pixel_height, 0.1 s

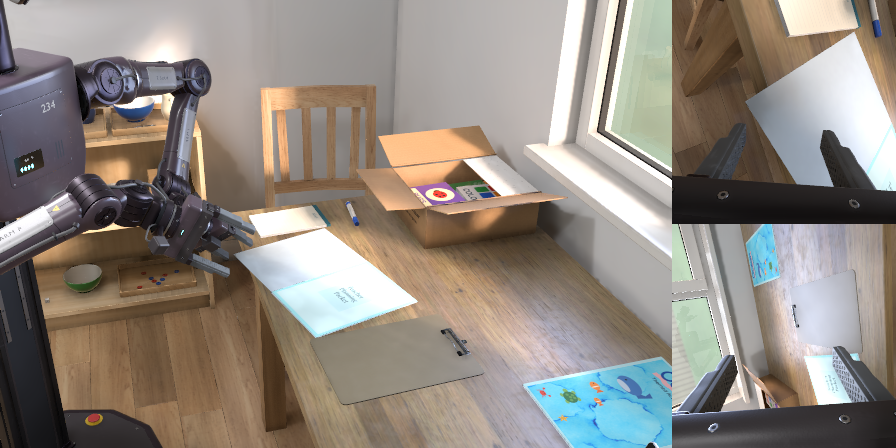R -181 725 1253, 85 51 12, -51 86 -7, 90. L -251 1012 1757, 57 70 42, 81 -57 -15, 70. Camera 1056, 0 47 88, 100 0 0

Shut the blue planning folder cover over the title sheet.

R235249330 L235251032496495500500
